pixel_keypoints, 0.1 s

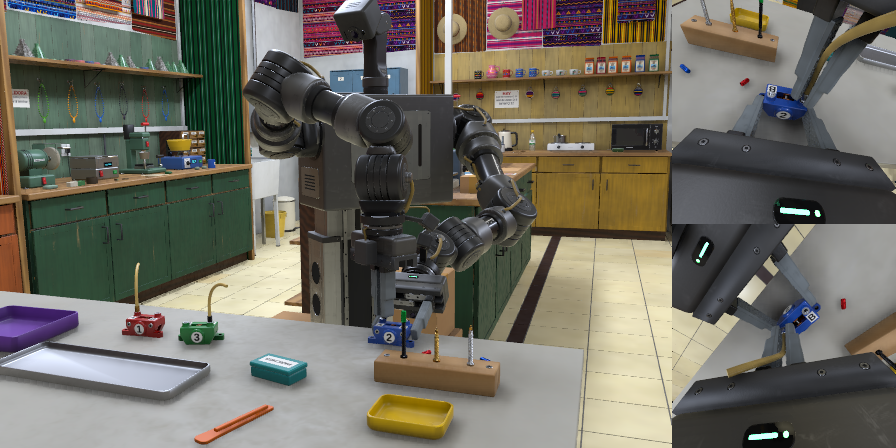R 76 134 1061, 2 99 14, 57 10 -81, 7. L 97 167 1066, -37 53 -76, -91 -4 41, 54. Camera 347, -2 -99 -15

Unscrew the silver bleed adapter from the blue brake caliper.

R545513500538619505555627494 L580588500540652498578658502
